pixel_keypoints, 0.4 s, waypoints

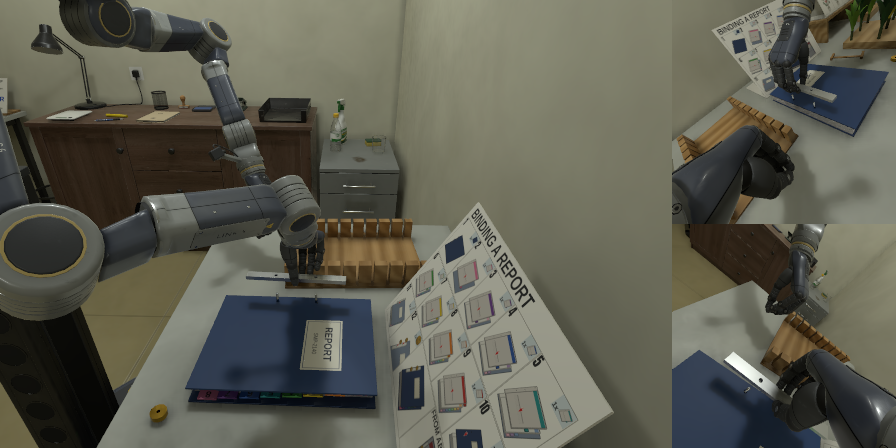R -80 101 770, -1 88 47, 2 -47 88, 13, tips 15 32 124, 21 61 125, 4 60 125, -13 59 122, -27 58 109. L -184 19 931, -21 94 27, -87 -30 40, 0, tips 15 -42 124, 22 -51 126, 4 -49 125, -12 -51 122, -28 -53 109. Base. Camera 561, 1 -88 -48

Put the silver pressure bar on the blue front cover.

R457513520459595527460586512t499512496i500492497m500497499r501498499l500501500 L431438500419507501428513498t501497500i500502499m500500500l500500500 B500500500
